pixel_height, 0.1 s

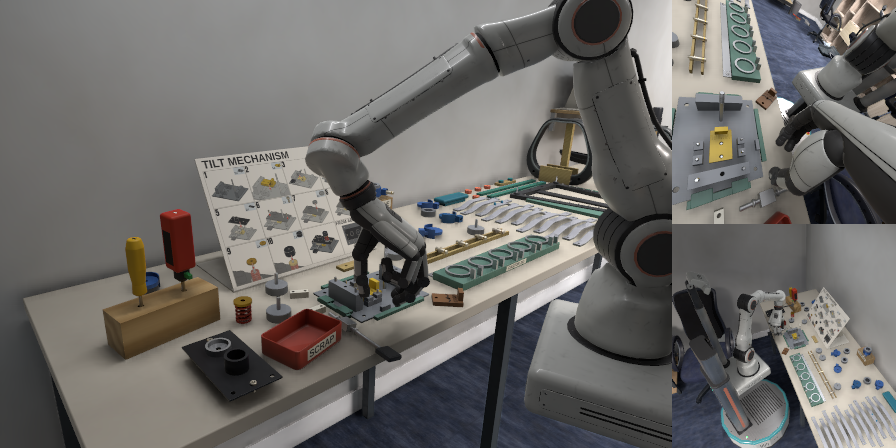R 92 405 830, -15 99 5, 99 15 0, 42, tips 21 34 177, 34 97 178, 9 97 178, -14 57 94, -30 55 84. Base. Camera 476, 0 31 95, 100 -1 0

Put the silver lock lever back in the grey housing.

R383298065499484502499t500500500i500501500m500500500r500500500l500500500 B500500500
